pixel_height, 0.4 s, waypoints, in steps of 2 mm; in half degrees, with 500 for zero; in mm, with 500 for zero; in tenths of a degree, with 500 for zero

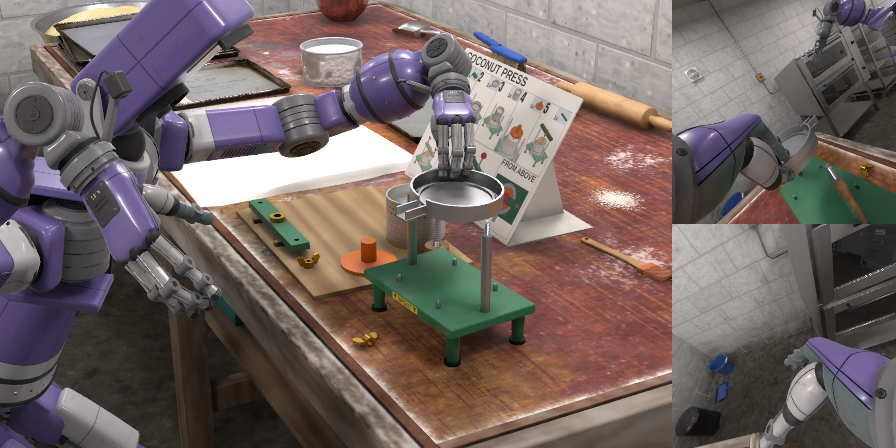R -152 501 1080, 73 61 30, 10 34 -94, 96, tips 15 -12 123, 21 106 124, 4 106 125, -13 107 122. L 160 640 1673, -3 91 -41, -7 40 91, 0, tips 16 -37 124, 22 -52 126, 4 -52 125, -13 -57 122. Base. Camera 1678, -1 40 92, 100 3 0

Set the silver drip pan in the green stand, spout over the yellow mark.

R204253589 L445215480495513496501t501483494i498514494m500504498r501504499
